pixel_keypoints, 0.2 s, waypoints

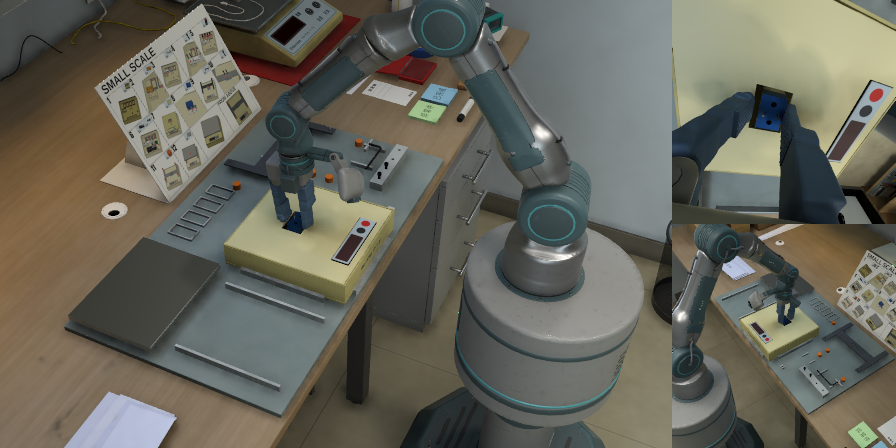R -63 -9 1788, 10 78 62, 90 20 -39, 38. Base. Camera 1259, 1 -75 -66

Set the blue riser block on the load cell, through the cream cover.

R460422501454488502482497500
